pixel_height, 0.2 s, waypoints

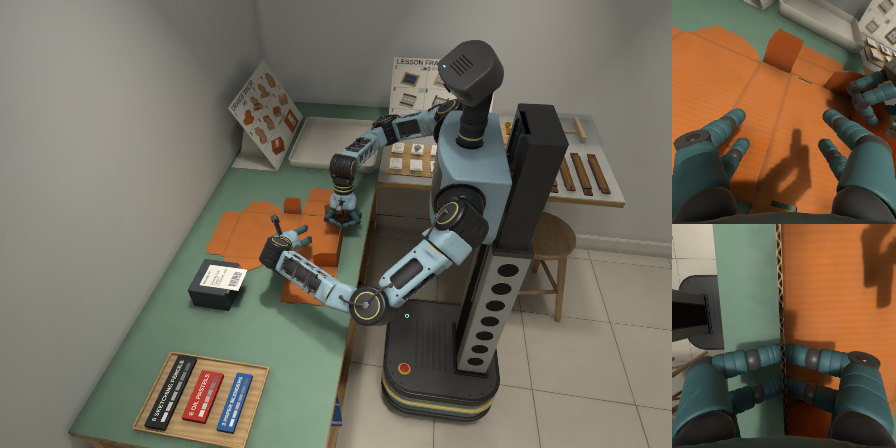R -8 1002 1048, -3 98 -20, -99 0 16, 0, tips 19 -7 106, 19 5 106, -19 6 106, -19 -6 106. L -166 974 980, 10 56 82, 95 -30 8, 80, tips 19 48 131, 19 -48 131, -19 -48 131, -19 48 131. Base. Camera 1027, -2 68 73, 100 3 0

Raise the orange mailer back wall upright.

R342228018500501499500t500511492i500485486m500484487r500515487 L291228090507500498500t500500500i500500500m500498500r500500500 B500500500
